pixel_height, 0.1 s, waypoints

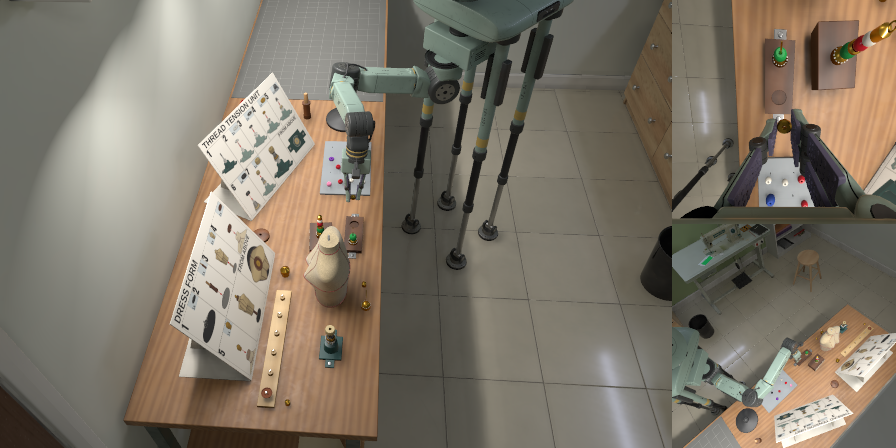R 27 1240 1219, -6 99 -13, -100 -6 4, 17. Base. Camera 1360, -2 75 66, 100 2 0

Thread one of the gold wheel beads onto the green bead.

R352209135509485495494
